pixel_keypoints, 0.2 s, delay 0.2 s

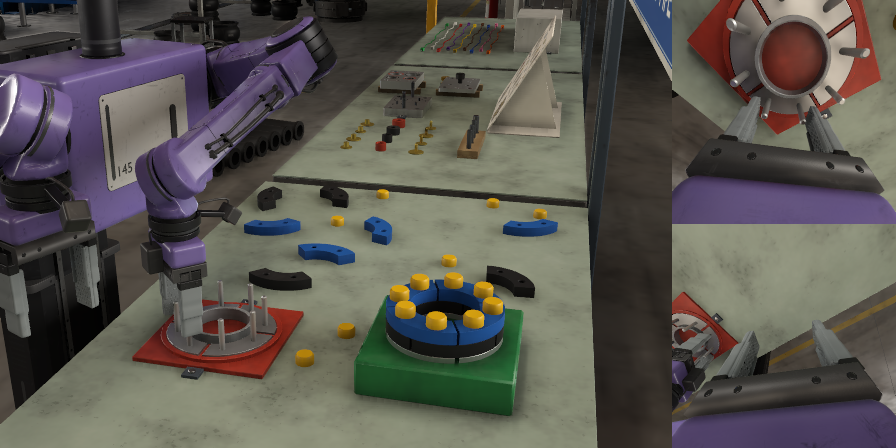R -306 91 911, 0 93 36, -62 29 -73, 76. L -215 128 1175, 0 93 36, 50 31 -81, 65. Base. Camera 595, 0 -93 -36

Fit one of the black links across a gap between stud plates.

R205469500255601500180648500 L348475492364614491344579493 B500500500
